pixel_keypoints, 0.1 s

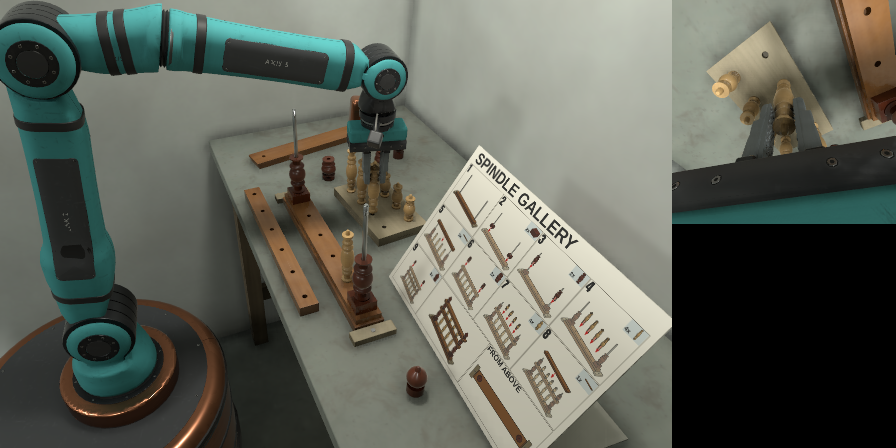R 79 -97 1103, 0 79 61, -99 7 -9, 21. Camera 718, 0 -79 -61

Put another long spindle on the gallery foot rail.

R539319466541401467531402469
